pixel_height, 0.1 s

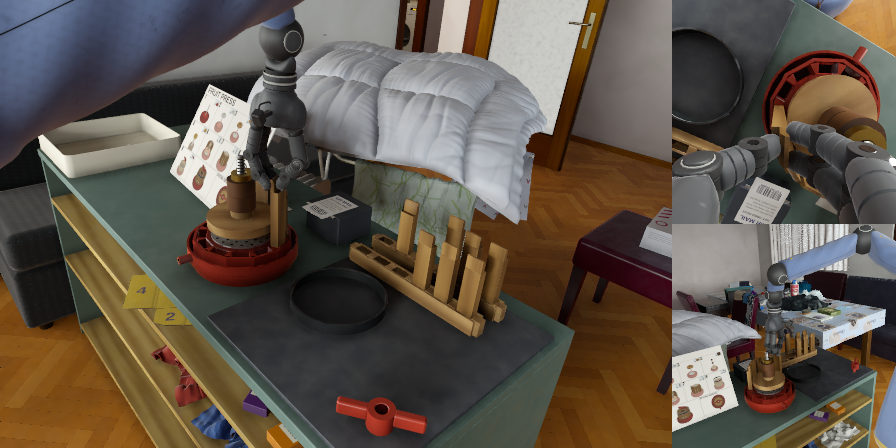R -96 390 912, -4 100 1, -90 -4 43, 2, tips 0 -13 175, 15 11 177, -15 12 177. Base. Camera 600, 3 47 88, 100 -6 0

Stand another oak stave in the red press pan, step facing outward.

R275179208500500500498t500527485i500478489m500479490 B500500500
